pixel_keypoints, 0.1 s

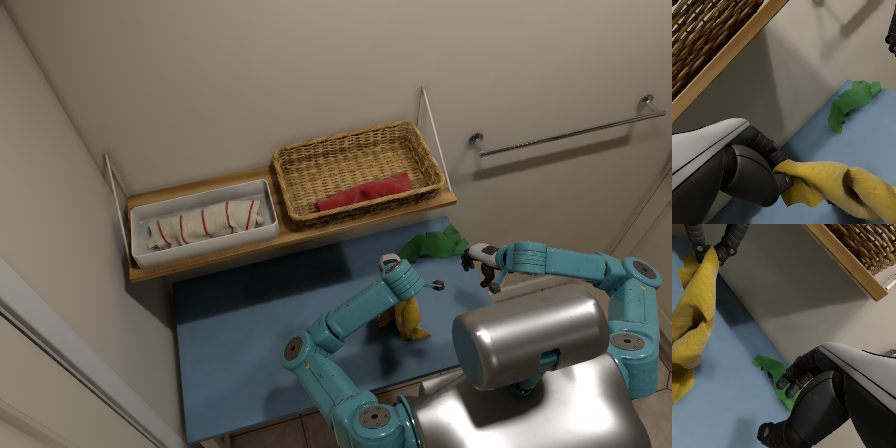R 361 130 1304, 4 61 79, -50 -67 55, 44, tips 15 17 124, 21 76 125, 4 76 125. L 139 152 1271, 3 61 79, 20 77 -60, 0, tips 13 -50 120, 20 -55 124, 4 -55 124. Base. Camera 1386, -3 -61 -79

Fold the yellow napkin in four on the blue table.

R647534500647589498629559502t500500500i500500500m500500500 L554537475553585476551575477t506476486i500522489m501508496 B500500500
